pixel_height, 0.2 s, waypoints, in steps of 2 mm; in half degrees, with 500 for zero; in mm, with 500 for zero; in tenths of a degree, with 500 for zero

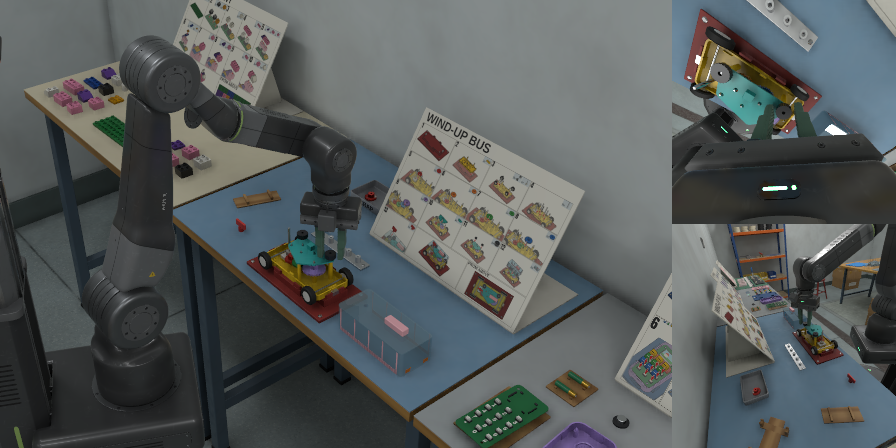R -6 1086 1483, 0 100 0, 98 0 -20, 29. Base. Camera 1980, 0 57 82, 100 0 0

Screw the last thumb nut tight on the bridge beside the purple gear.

R330250447500480500500
